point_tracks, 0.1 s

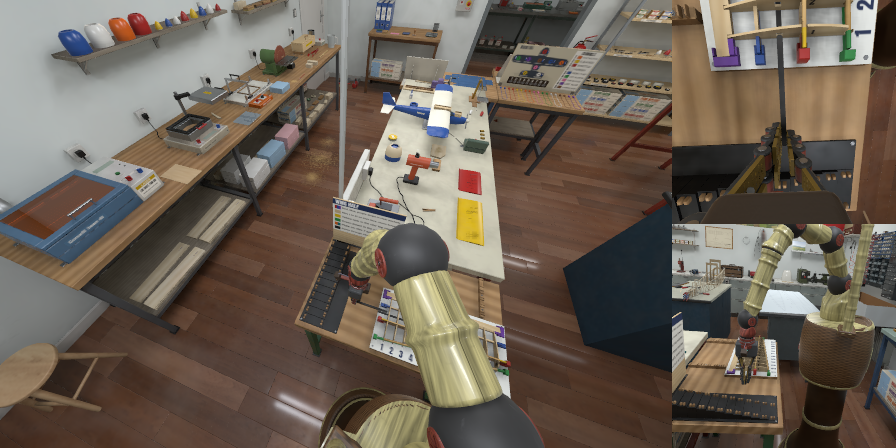R 81 321 992, 0 62 78, -33 74 -59, 7. Base. Camera 1040, 0 -62 -78
0: (356.1, 286.9, 0.898)
1: (354.9, 295.4, 1.000)
2: (353.1, 301.3, 0.984)
base: (0.000, 0.000, 0.000)

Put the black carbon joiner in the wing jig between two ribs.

0: (355.8, 288.5, 0.909)
1: (354.4, 297.5, 1.009)
2: (353.1, 301.8, 0.998)
